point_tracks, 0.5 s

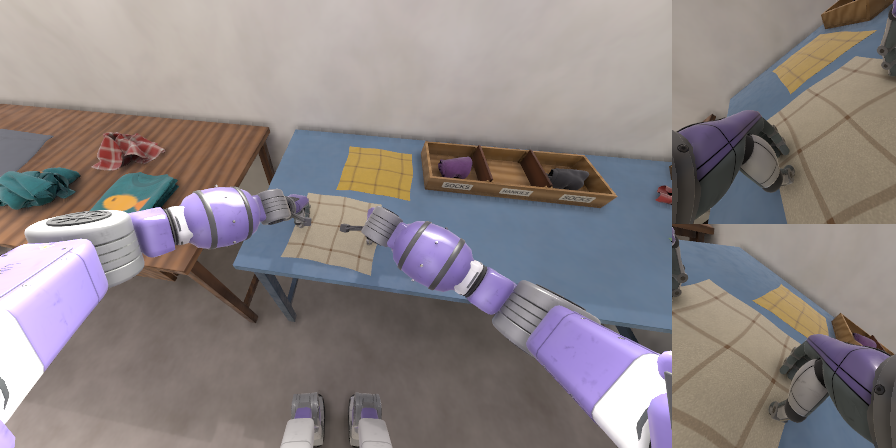R 108 31 702, 0 57 82, 23 -80 56, 45, tips 15 18 124, 21 78 125, 4 79 126, -13 78 122. L -108 -9 732, 1 57 82, -22 80 -55, 21, tips 16 -35 121, 21 -68 124, 4 -73 124, -12 -74 122. Base. Head 0 54. Camera 600, 0 -59 -81
0: (375.0, 208.8, 0.603)
1: (368.0, 241.6, 0.683)
2: (370.9, 224.4, 0.720)
3: (0.015, 0.018, 0.124)
4: (0.021, 0.078, 0.125)
5: (0.004, 0.079, 0.126)
6: (-0.013, 0.078, 0.122)
10: (296.7, 195.8, 0.634)
11: (300.1, 225.4, 0.721)
12: (304.0, 215.4, 0.744)
13: (0.016, -0.035, 0.121)
14: (0.021, -0.068, 0.124)
15: (0.004, -0.073, 0.124)
16: (-0.012, -0.074, 0.122)
base: (0.000, 0.000, 0.000)
head: (-0.001, 0.943)

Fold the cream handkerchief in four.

0: (374.8, 209.9, 0.606)
1: (367.8, 243.0, 0.685)
2: (370.9, 224.7, 0.723)
3: (0.015, 0.015, 0.124)
4: (0.021, 0.077, 0.125)
5: (0.004, 0.078, 0.125)
6: (-0.013, 0.077, 0.122)
10: (297.1, 196.0, 0.635)
11: (299.0, 229.5, 0.714)
12: (305.7, 212.0, 0.753)
13: (0.015, -0.013, 0.125)
14: (0.021, -0.077, 0.125)
15: (0.004, -0.077, 0.125)
16: (-0.012, -0.077, 0.122)
head: (-0.002, 0.942)
